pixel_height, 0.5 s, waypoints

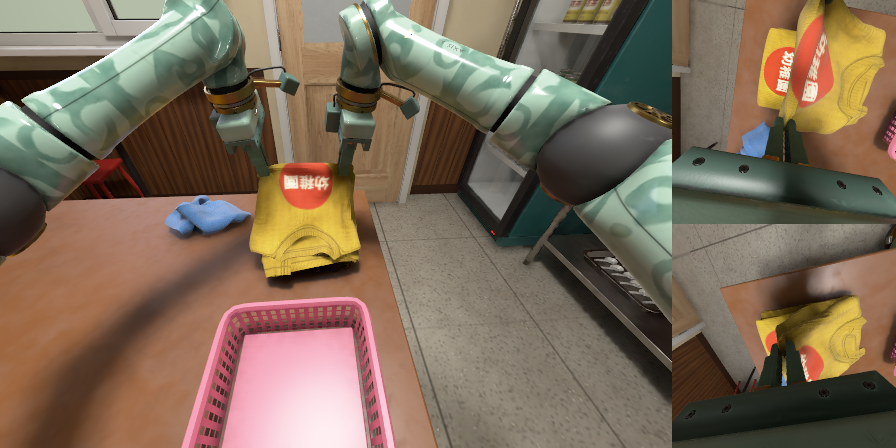R 14 226 441, -14 98 17, 9 18 -98, 7. L -138 222 429, 10 97 20, 9 19 -98, 4. Base. Head -6 40. Camera 391, 0 64 76, 100 0 0

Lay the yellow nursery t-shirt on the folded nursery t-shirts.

R339176120505500501498 L268177124506500501496 B500500500 E500500
